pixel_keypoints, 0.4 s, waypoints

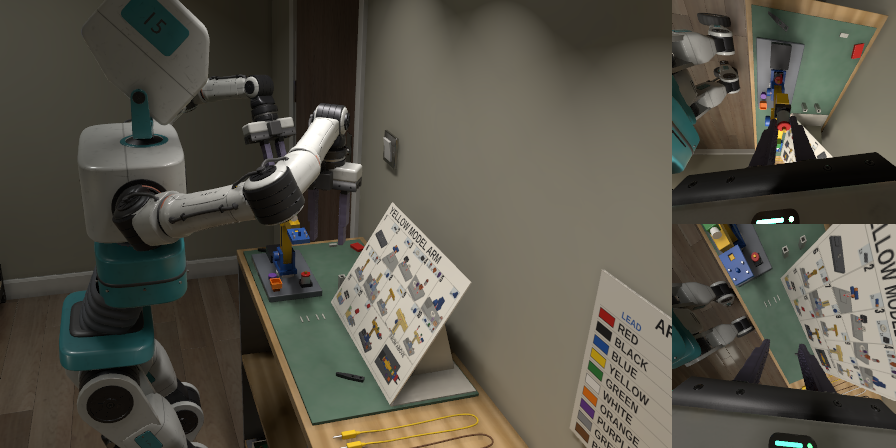R -18 26 1505, -3 92 40, 95 15 -26, 52. L -142 -106 1814, 23 97 2, 85 -21 49, 23. Base. Camera 1706, 3 -91 -40

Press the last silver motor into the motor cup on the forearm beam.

R492439500 L435377502450441501440445504 B500500500
